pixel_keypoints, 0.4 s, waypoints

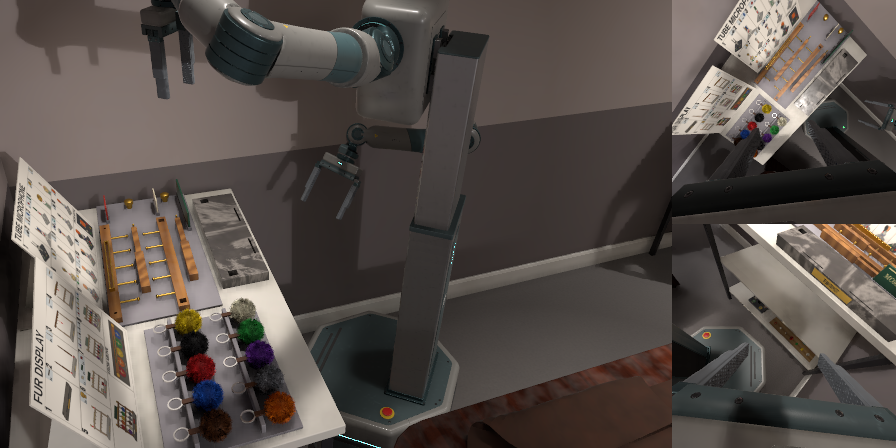R -46 -56 1942, -44 89 6, -83 -44 34, 128. L -339 -295 1268, -4 84 54, 33 -50 80, 88. Base. Camera 1828, 5 -84 -54

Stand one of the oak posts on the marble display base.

R501423500 L323282587333355556320363599 B500500500
